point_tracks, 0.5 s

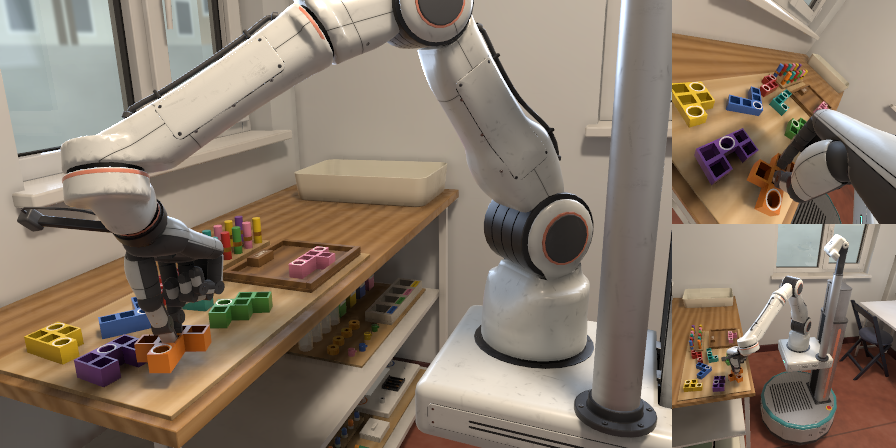R -232 152 829, 6 96 29, 15 -30 94, 0, tips 21 54 176, 23 77 178, 9 62 95, -14 57 85, -30 58 77. Base. Camera 426, -5 -96 -27
0: (159.4, 250.4, 0.795)
1: (169.1, 333.0, 0.820)
2: (174.8, 326.5, 0.839)
3: (0.021, 0.054, 0.176)
4: (0.023, 0.077, 0.178)
5: (0.009, 0.062, 0.095)
6: (-0.014, 0.057, 0.085)
7: (-0.030, 0.058, 0.077)
base: (0.000, 0.000, 0.000)

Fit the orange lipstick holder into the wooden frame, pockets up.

0: (176.6, 228.5, 0.840)
1: (186.7, 307.4, 0.865)
2: (186.9, 302.1, 0.884)
3: (0.023, 0.066, 0.172)
4: (0.025, 0.065, 0.174)
5: (0.009, 0.063, 0.090)
6: (-0.015, 0.060, 0.080)
7: (-0.030, 0.059, 0.073)
